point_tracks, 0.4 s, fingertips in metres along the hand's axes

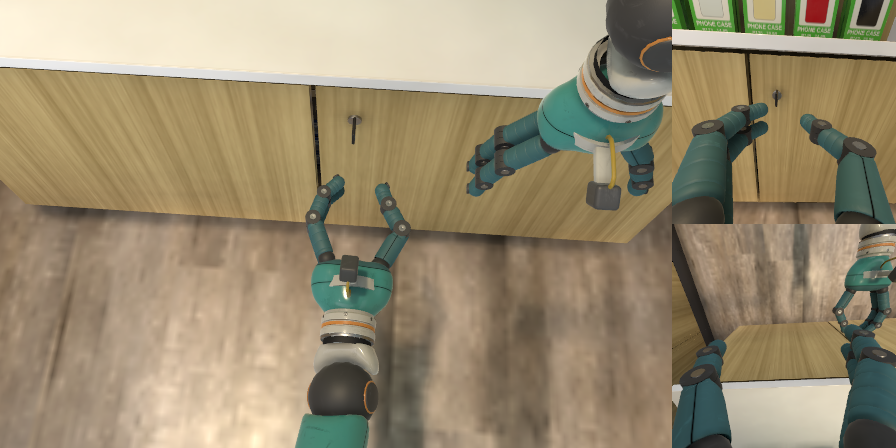R 204 -42 640, 1 38 93, -100 -7 3, 126, tips 0 -75 146, 12 74 147, -12 74 147. L 27 -35 819, 9 -92 37, 100 8 -3, 35, tips 0 27 146, 12 -26 147, -12 -26 147. Camera 1161, -1 -38 -93
0: (602.5, 108.5, 0.528)
1: (637.4, 182.5, 0.637)
2: (477.0, 172.5, 0.642)
3 thumb: (0.000, -0.075, 0.146)
4 index: (0.012, 0.074, 0.147)
5 middle: (-0.012, 0.074, 0.147)
10: (350.2, 291.4, 0.775)
11: (381.7, 195.1, 0.818)
12: (334.8, 191.4, 0.820)
13 thumb: (0.000, 0.027, 0.146)
14 index: (0.012, -0.026, 0.147)
15 middle: (-0.012, -0.026, 0.147)

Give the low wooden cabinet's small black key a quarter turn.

10: (341.7, 255.7, 0.783)
11: (368.4, 161.9, 0.826)
12: (332.1, 159.1, 0.828)
13 thumb: (0.000, 0.020, 0.145)
14 index: (0.012, -0.021, 0.146)
15 middle: (-0.012, -0.021, 0.146)
